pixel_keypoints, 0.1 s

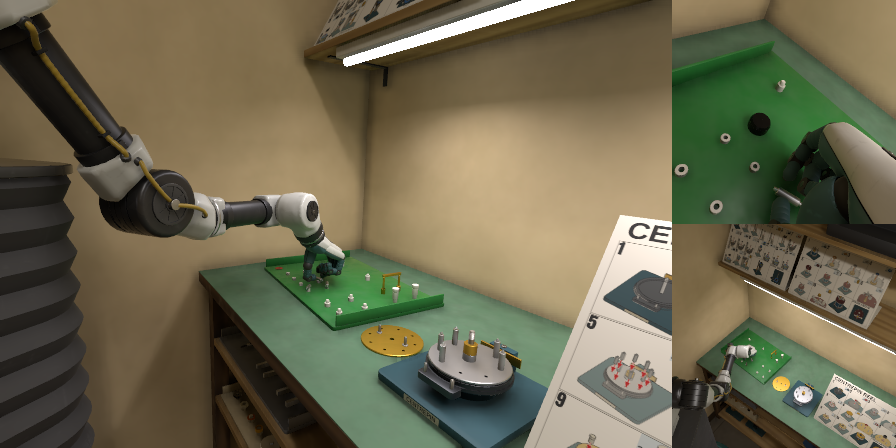R -44 140 926, -15 94 29, 70 -11 70, 8, tips 17 31 106, 18 63 108, 6 43 74, -10 40 66, -21 39 59. Base. Camera 323, 4 -98 -19

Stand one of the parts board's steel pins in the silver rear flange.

R488512500478582503484579497t500500500i500500500m500500500r500500500l500500500 B500500500
